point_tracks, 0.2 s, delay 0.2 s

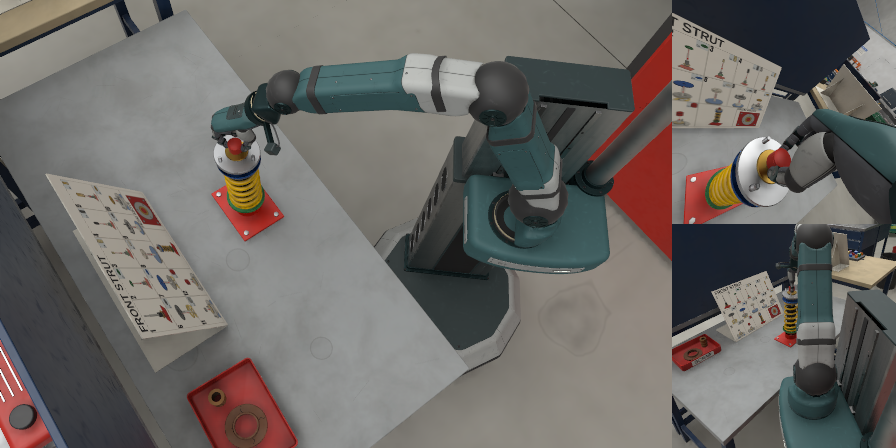R -212 -164 1211, -6 38 92, -98 -22 3, 12, tips 14 28 123, 15 65 125, 6 45 63. Base. Camera 1372, 6 -39 -92
0: (227.3, 112.3, 1.100)
1: (241.2, 146.0, 1.210)
2: (226.2, 142.7, 1.211)
3: (0.014, 0.028, 0.123)
4: (0.015, 0.065, 0.125)
5: (0.006, 0.045, 0.063)
base: (0.000, 0.000, 0.000)

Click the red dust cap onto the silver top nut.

0: (227.5, 115.9, 1.113)
1: (238.5, 148.4, 1.223)
2: (229.3, 146.4, 1.224)
3: (0.019, 0.061, 0.109)
4: (0.022, 0.031, 0.110)
